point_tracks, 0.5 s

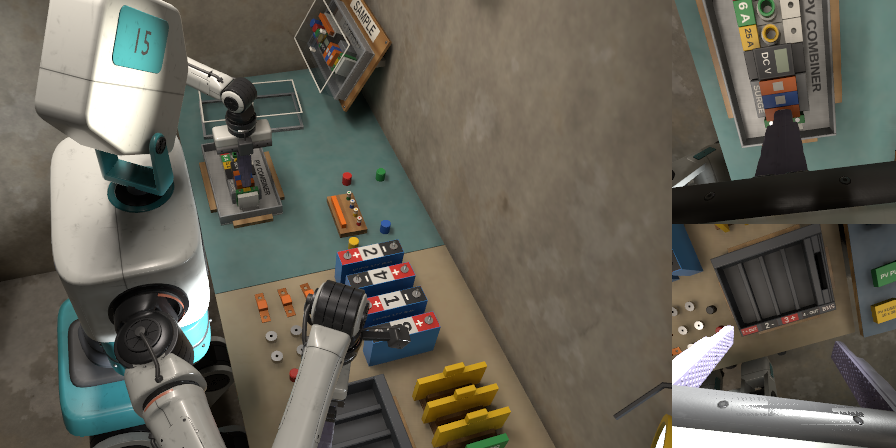R -10 278 987, -6 66 75, -13 74 -66, 128. L -223 -108 1558, -5 66 75, 95 -19 23, 0. Base. Camera 1187, 6 -66 -75
0: (332.8, 362.1, 0.897)
1: (335.1, 358.6, 1.036)
2: (321.8, 446.0, 0.938)
10: (242.0, 142.6, 1.468)
11: (248.9, 178.4, 1.560)
12: (240.9, 179.9, 1.556)
base: (0.000, 0.000, 0.000)

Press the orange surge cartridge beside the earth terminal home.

0: (333.8, 359.9, 0.898)
1: (335.8, 357.0, 1.037)
2: (322.7, 444.0, 0.939)
10: (242.0, 140.2, 1.464)
11: (248.7, 176.6, 1.556)
12: (240.6, 178.0, 1.551)
